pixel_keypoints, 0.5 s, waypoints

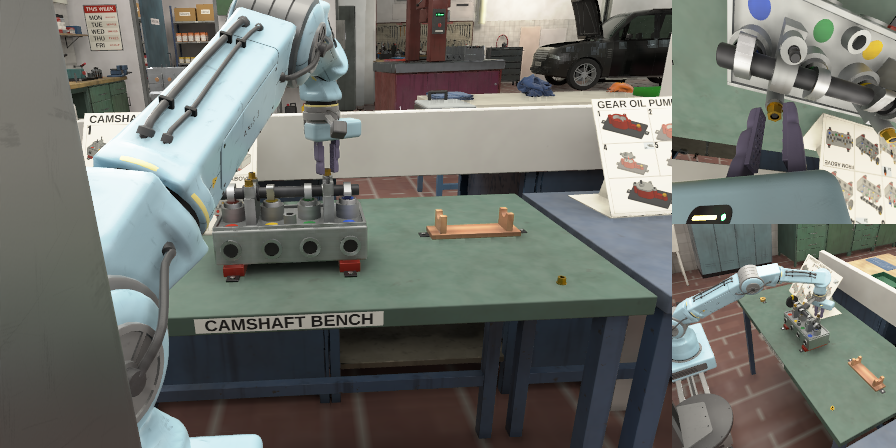R -25 -108 939, 2 94 33, -84 19 -50, 20. Base. Camera 395, -2 -94 -34

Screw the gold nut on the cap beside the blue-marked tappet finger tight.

R488319494491411504488419486 B500500500
